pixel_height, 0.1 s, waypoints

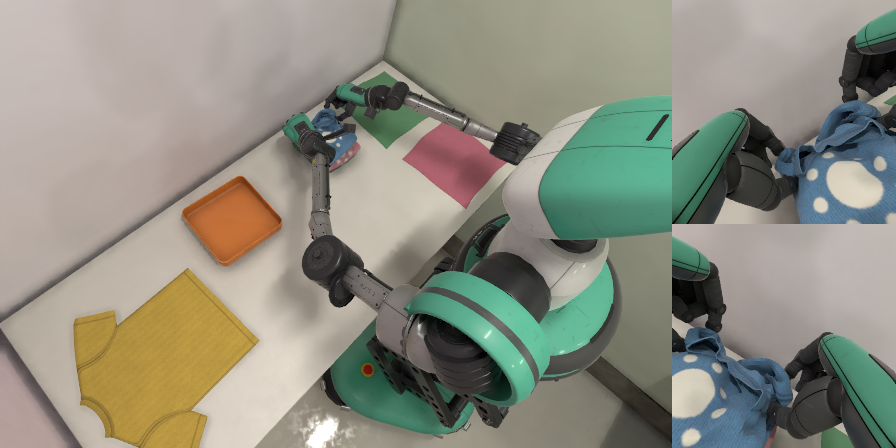R 77 909 856, -40 92 2, -75 -35 56, 12, tips 15 28 124, 15 66 126, 6 44 74, -10 40 66, -21 39 59. L -5 912 772, 2 91 41, 54 34 -77, 4, tips 15 -34 124, 16 -62 125, 7 -43 71, -10 -41 63, -21 -39 57. Base. Camera 992, 9 88 46, 100 -10 0

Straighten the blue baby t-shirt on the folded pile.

R327111082502500503501t500500500i500501500m500500500r500500500l500500500 L301130080504501502501t500500500i499499501m500500502r500501501l500500500 B501500500
